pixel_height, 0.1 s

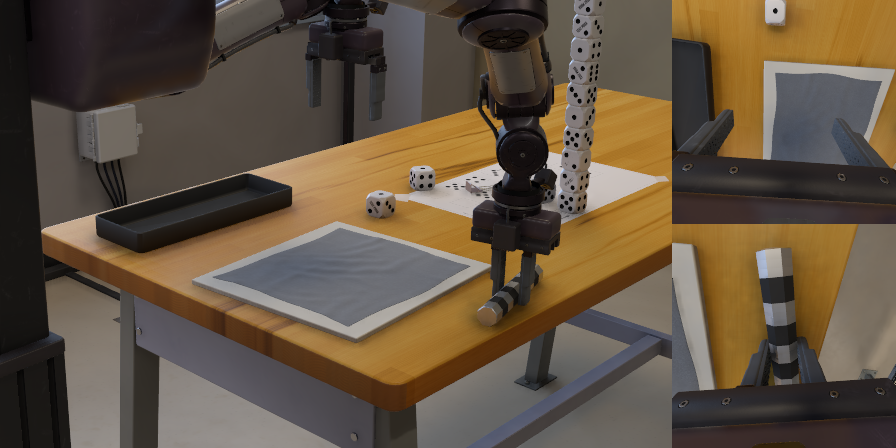R 249 608 1422, 0 100 0, 87 0 -49, 27. L 18 407 1669, 0 100 0, 76 0 -65, 110. Base. Camera 625, 0 34 94, 100 -1 0

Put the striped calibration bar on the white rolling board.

R508277037500491500473 L337111209513500489460 B500500500
